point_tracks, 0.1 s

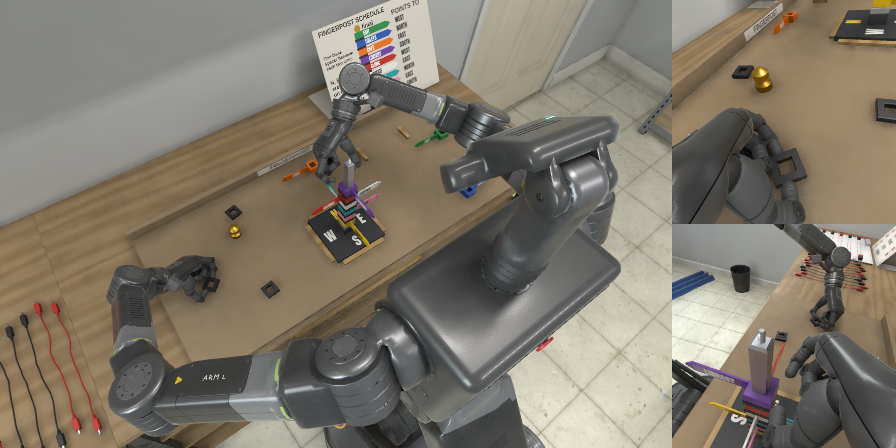R 14 -105 1005, 27 81 52, -82 47 -31, 21, tips 17 21 107, 17 70 108, 6 45 63, -10 42 56, -22 42 51. L -311 153 1073, 42 56 71, -23 82 -52, 19, tips 17 -22 106, 17 -68 108, 6 -43 74, -10 -41 66, -21 -39 60. Base. Camera 1004, 1 -53 -85
0: (326.4, 130.7, 0.942)
1: (348.0, 174.1, 1.011)
2: (333.6, 181.8, 0.999)
3: (0.017, 0.021, 0.107)
4: (0.017, 0.070, 0.108)
5: (0.006, 0.045, 0.063)
6: (-0.010, 0.042, 0.056)
7: (-0.022, 0.042, 0.051)
10: (178.0, 259.9, 0.988)
11: (207.8, 291.1, 1.063)
12: (213.6, 277.2, 1.083)
13: (0.017, -0.022, 0.106)
14: (0.017, -0.068, 0.108)
15: (0.006, -0.043, 0.074)
16: (-0.010, -0.041, 0.066)
17: (-0.021, -0.039, 0.060)
base: (0.000, 0.000, 0.000)

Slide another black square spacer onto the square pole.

0: (322.3, 118.8, 0.973)
1: (340.0, 163.9, 1.042)
2: (322.6, 169.3, 1.032)
3: (0.016, 0.019, 0.106)
4: (0.016, 0.075, 0.108)
5: (0.006, 0.043, 0.070)
6: (-0.010, 0.040, 0.061)
7: (-0.022, 0.041, 0.055)
10: (178.1, 260.1, 0.989)
11: (209.1, 288.3, 1.068)
12: (212.5, 280.1, 1.080)
13: (0.017, -0.028, 0.105)
14: (0.019, -0.061, 0.105)
15: (0.006, -0.043, 0.071)
16: (-0.010, -0.041, 0.064)
17: (-0.021, -0.039, 0.057)
